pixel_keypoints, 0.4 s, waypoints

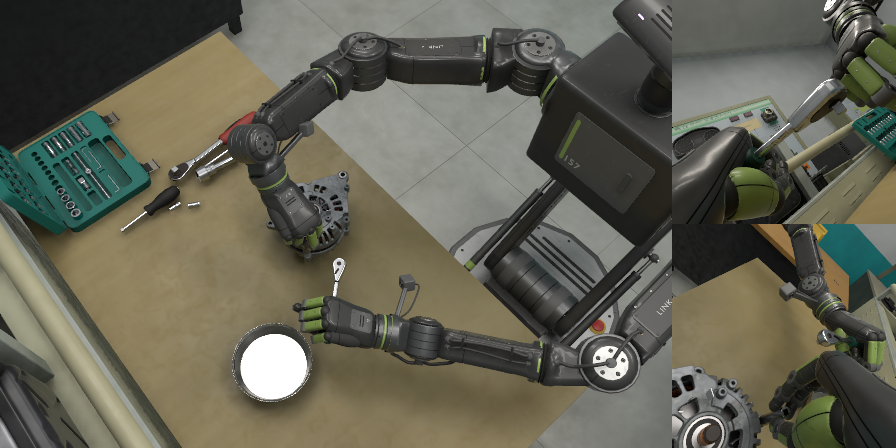R -60 21 1210, 0 49 87, 66 65 -36, 2, tips 14 38 123, 24 55 125, 6 56 124, -10 42 56, -22 42 51. L -69 163 1121, -88 15 45, 46 48 74, 0, tips 24 -67 106, 21 -45 62, 6 -40 64, -10 -39 62, -18 -34 50. Camera 1968, -1 -47 -88

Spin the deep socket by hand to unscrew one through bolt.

R465467499464513497472517502t501508497i499495498m501498499r500500500l500500500 L521629499463642500457635500t502483485i499505498m500500500r499498497l502497500
